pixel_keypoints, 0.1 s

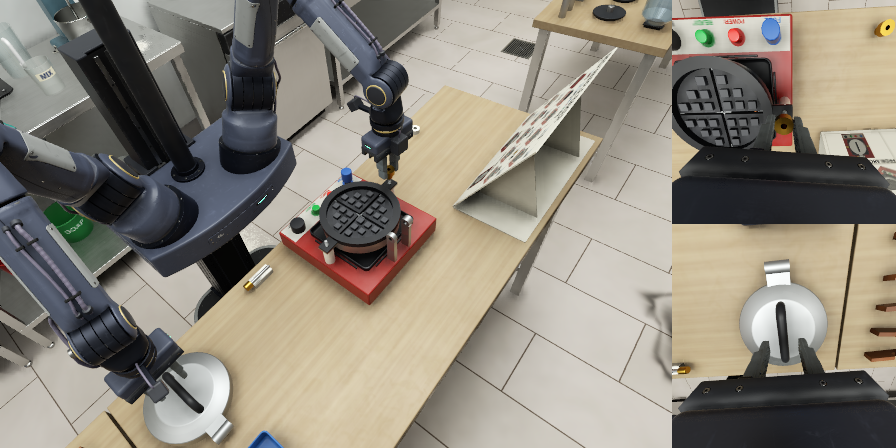R -307 294 780, 12 62 78, -63 65 -42, 41. L 120 -125 966, 12 61 78, 74 -58 34, 25. Base. Camera 1692, -12 -61 -78

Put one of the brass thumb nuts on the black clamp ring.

R303700500 L550357503554414498548421507 B500500500
